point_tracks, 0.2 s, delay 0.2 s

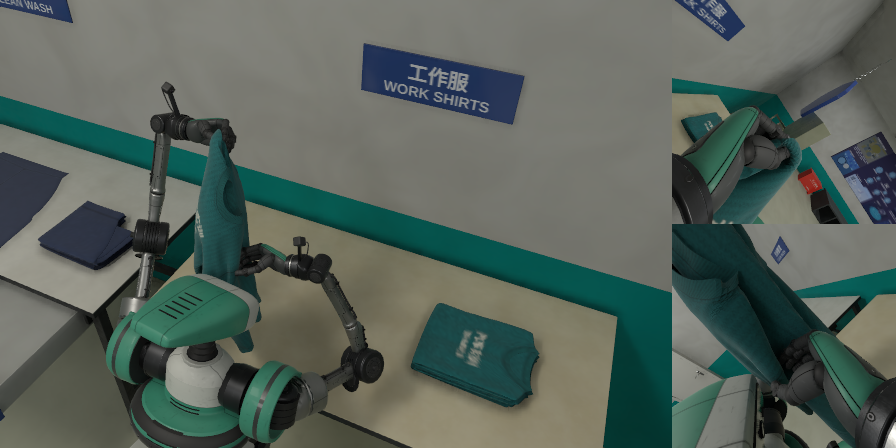R -260 112 1551, -92 37 -14, -35 -62 71, 28, tips 15 24 124, 21 67 126, 4 67 125, -12 67 122, -28 70 109. L -271 -199 1404, 39 52 -76, -92 24 -31, 0, tips 12 -42 124, 22 -50 126, 2 -50 127, -12 -47 122, -27 -49 109. Base. Camera 2336, 2 -76 -65
0: (278.9, 248.4, 1.567)
1: (238.8, 271.5, 1.534)
2: (234.6, 259.4, 1.568)
3: (0.015, 0.024, 0.124)
4: (0.021, 0.067, 0.126)
5: (0.004, 0.067, 0.125)
6: (-0.012, 0.067, 0.122)
7: (-0.028, 0.070, 0.109)
10: (210.4, 120.4, 1.496)
11: (217.7, 140.7, 1.401)
12: (225.9, 139.0, 1.408)
13: (0.012, -0.042, 0.124)
14: (0.022, -0.050, 0.126)
15: (0.002, -0.050, 0.127)
16: (-0.012, -0.047, 0.122)
17: (-0.027, -0.049, 0.109)
base: (0.000, 0.000, 0.000)

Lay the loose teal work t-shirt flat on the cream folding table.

0: (278.9, 248.4, 1.567)
1: (238.2, 269.9, 1.538)
2: (235.1, 260.9, 1.563)
3: (0.015, 0.028, 0.124)
4: (0.021, 0.058, 0.126)
5: (0.004, 0.059, 0.125)
6: (-0.012, 0.057, 0.122)
7: (-0.028, 0.062, 0.109)
10: (210.3, 120.3, 1.495)
11: (217.5, 140.6, 1.401)
12: (226.0, 139.0, 1.407)
13: (0.021, -0.083, 0.099)
14: (0.017, -0.024, 0.112)
15: (0.006, -0.034, 0.118)
16: (-0.012, -0.048, 0.122)
